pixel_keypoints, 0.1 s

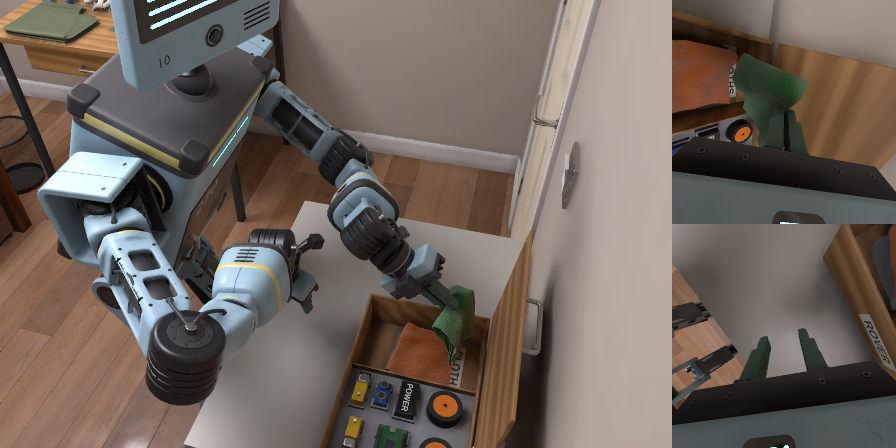R -77 158 1262, 17 55 82, 81 40 -44, 40. L 206 146 1129, 74 62 28, 61 -42 -67, 4. Base. Camera 1096, -2 -73 -69

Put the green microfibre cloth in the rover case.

R447571500 L568567501617623504610628500 B500500500
